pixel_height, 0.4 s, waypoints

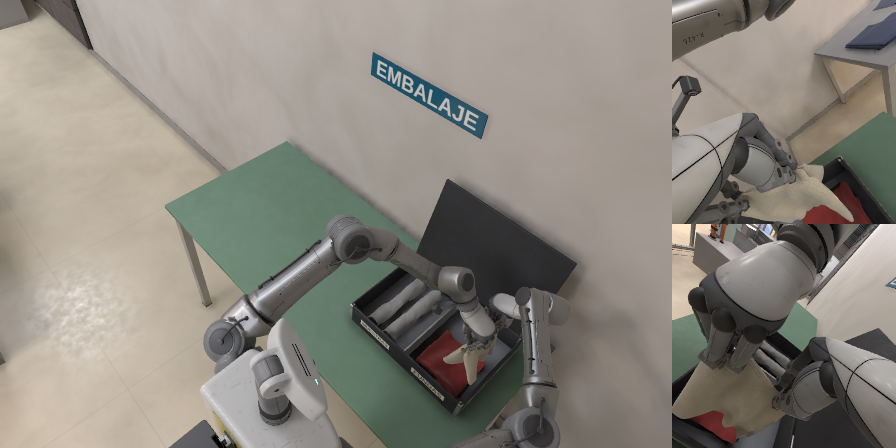R 506 1296 767, 1 100 4, -69 -2 73, 0, tips 16 38 135, 25 54 136, 5 55 136, -11 51 132. L 430 1295 695, 6 100 4, -69 1 73, 0, tips 17 -41 135, 26 -52 135, 7 -54 137, -11 -52 132. Base. Camera 1603, 2 75 67, 100 -2 0

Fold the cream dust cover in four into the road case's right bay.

R492322307500500500499t504532487i495482492m500489495r500500500 L472343307t504467485i495515493m499511494r500500500 B500500500
